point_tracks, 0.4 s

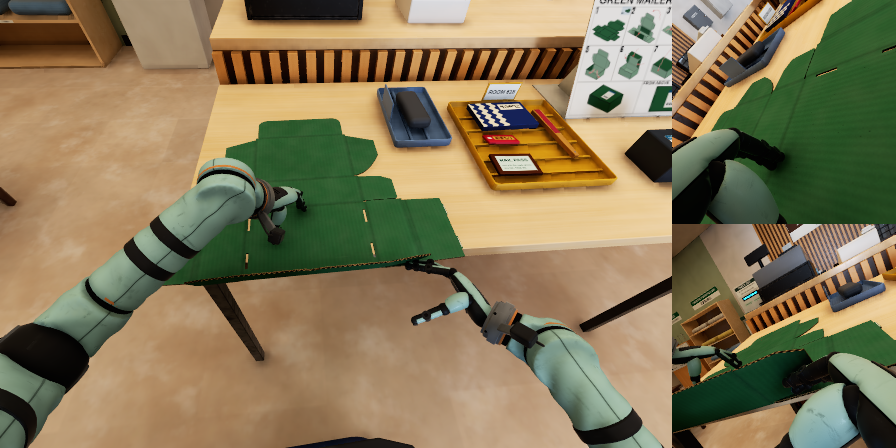R 130 110 504, -97 11 23, 6 -79 61, 81, tips 13 -11 103, 17 86 105, 3 90 106. L -95 -2 605, -2 59 81, -50 69 -52, 81, tips 13 7 103, 18 -88 105, 4 -89 106. Base. Head -8 39. Camera 1274, 3 -61 -79
0: (491.9, 284.9, 0.476)
1: (416.5, 319.3, 0.473)
2: (410.4, 263.0, 0.535)
3: (0.013, -0.011, 0.103)
4: (0.017, 0.086, 0.105)
5: (0.003, 0.090, 0.106)
10: (280.1, 179.3, 0.508)
11: (272.2, 240.1, 0.579)
12: (301.6, 205.1, 0.631)
13: (0.013, 0.007, 0.103)
14: (0.018, -0.088, 0.105)
15: (0.004, -0.089, 0.106)
base: (0.000, 0.000, 0.000)
head: (-0.140, 0.689)

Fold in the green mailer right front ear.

0: (489.1, 259.0, 0.487)
1: (416.3, 294.6, 0.485)
2: (409.3, 242.3, 0.547)
3: (0.013, -0.010, 0.103)
4: (0.018, 0.091, 0.104)
5: (0.003, 0.089, 0.106)
10: (280.2, 182.2, 0.515)
11: (273.6, 240.6, 0.586)
12: (299.2, 210.5, 0.634)
13: (0.013, 0.006, 0.103)
14: (0.018, -0.089, 0.105)
15: (0.005, -0.076, 0.107)
head: (-0.138, 0.688)
